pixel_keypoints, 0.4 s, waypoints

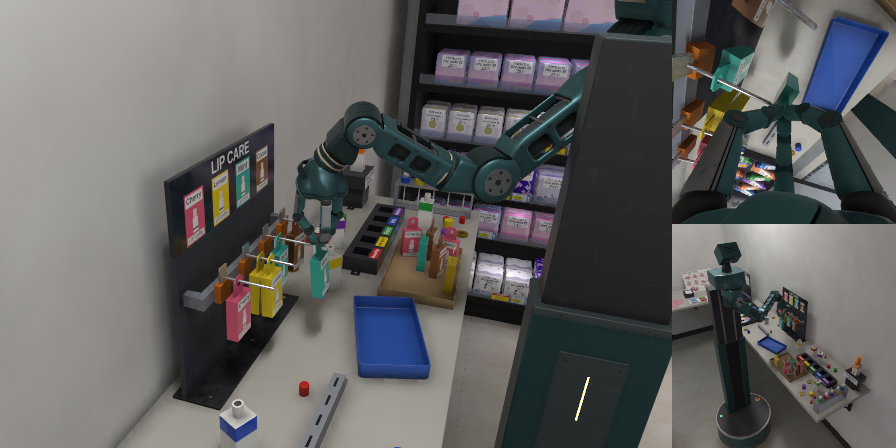R -31 28 1060, -5 91 41, 96 16 -25, 1, tips 0 -10 152, 7 4 150, -7 4 151. Base. Camera 708, 5 -91 -41

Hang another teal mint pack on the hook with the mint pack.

R483432500477519500484521501t500509495i492495495m507496496 B500500500
